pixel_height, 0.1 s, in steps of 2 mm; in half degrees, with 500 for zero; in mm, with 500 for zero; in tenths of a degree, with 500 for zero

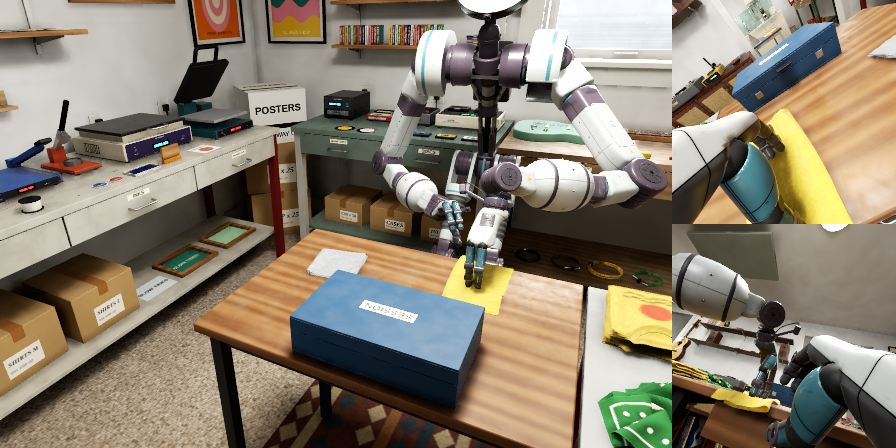R 370 640 1293, 6 42 -91, -21 -88 -42, 60, tips 21 18 153, 30 98 155, 6 99 154. L 365 635 1062, 1 100 -1, 44 0 90, 100, tips 21 2 153, 30 -118 154, 6 -118 155. Base. Camera 1456, -1 42 91, 100 2 0

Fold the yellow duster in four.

R456233408500500500501t500500500i500500500m500499500 L475270409501500500499t500500500i500501500m501501500 B500500500
